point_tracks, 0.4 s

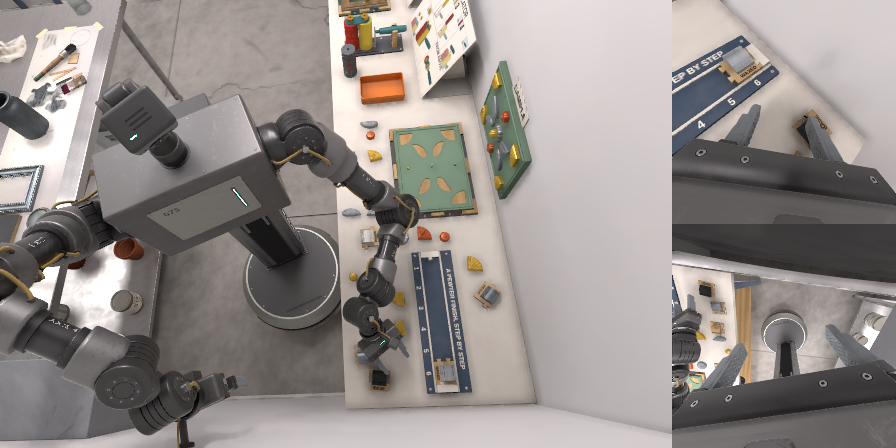R -251 356 796, 11 36 93, -92 40 -4, 110. L 168 390 1084, 50 75 43, -79 60 -14, 64. Base. Camera 1247, -11 -36 -93
0: (187.5, 397.4, 0.684)
1: (243.5, 380.6, 0.798)
2: (185.6, 406.6, 0.793)
10: (374.8, 333.5, 1.033)
11: (382.6, 369.8, 1.079)
12: (405.3, 350.7, 1.090)
base: (0.000, 0.000, 0.000)

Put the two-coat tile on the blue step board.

0: (187.4, 397.4, 0.684)
1: (243.5, 380.7, 0.798)
2: (185.6, 406.6, 0.793)
10: (360.3, 321.9, 1.063)
11: (354.8, 357.7, 1.112)
12: (382.8, 351.0, 1.110)
